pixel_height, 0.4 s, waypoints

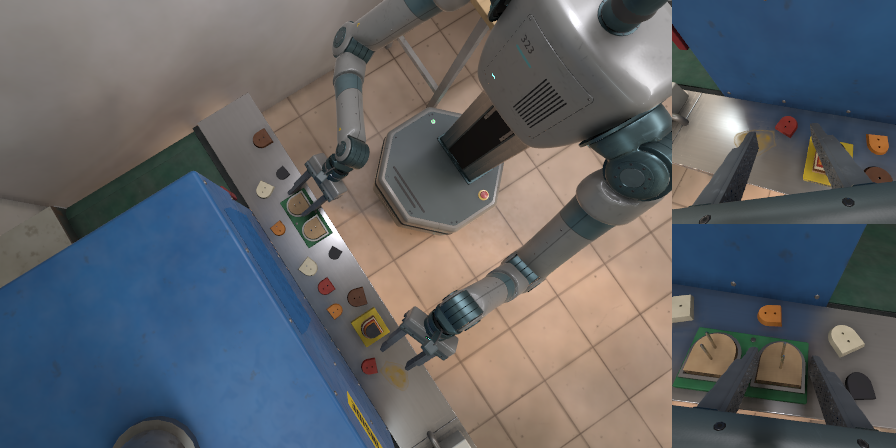R -101 1102 175, -59 72 -38, -54 0 84, 67. L 169 982 -249, -41 73 -55, -80 0 60, 68. Base. Camera 1143, 1 100 10, 100 -1 0

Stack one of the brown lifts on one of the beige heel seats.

R291166092502499497500 L396354162500500500500 B500500500
